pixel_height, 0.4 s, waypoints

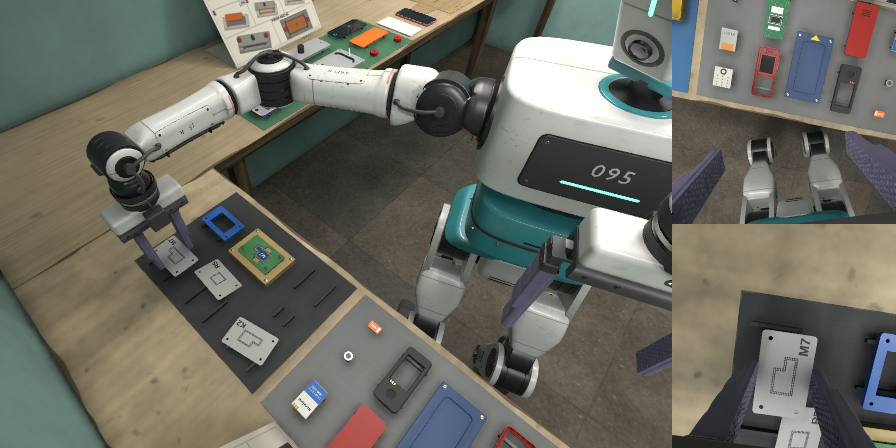R -336 636 429, -2 100 0, 67 1 74, 55. L 262 395 157, 0 100 0, -92 0 38, 128. Base. Camera 681, 0 78 62, 100 0 0

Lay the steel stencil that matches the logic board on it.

R232246049499500499495 L576335286500500500500 B500500500
